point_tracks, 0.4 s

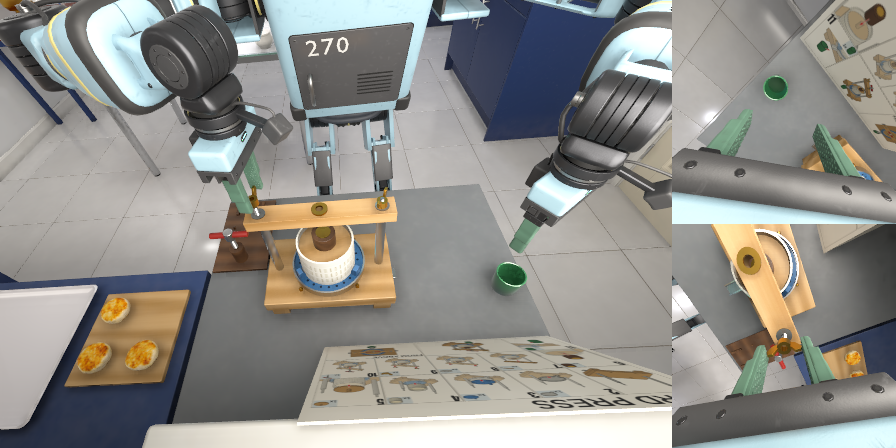R -135 -48 479, 7 63 77, -15 77 -62, 42. L 320 10 487, 7 63 77, -81 49 -32, 78. Base. Camera 1340, -8 -63 -77
0: (221.7, 125.9, 0.386)
1: (255.1, 179.1, 0.498)
2: (242.3, 207.5, 0.460)
10: (575.3, 172.4, 0.394)
11: (515.9, 244.8, 0.471)
12: (552.5, 214.6, 0.503)
base: (0.000, 0.000, 0.000)

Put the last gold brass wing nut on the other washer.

0: (224.0, 131.4, 0.392)
1: (255.6, 184.8, 0.501)
2: (245.1, 208.6, 0.469)
10: (575.5, 172.6, 0.394)
11: (516.1, 244.9, 0.472)
12: (552.7, 214.6, 0.503)
